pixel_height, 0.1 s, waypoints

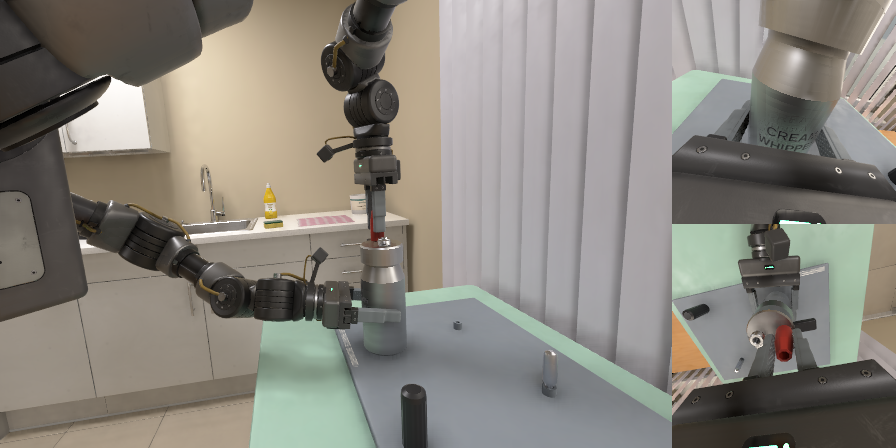R 68 99 599, 0 100 0, -19 0 98, 25. L 82 249 578, 99 12 2, 2 0 -100, 79. Base. Camera 339, -1 16 99, 100 6 0

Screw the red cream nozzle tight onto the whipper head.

R376223239500497500475 L388304091501500500490 B499500500
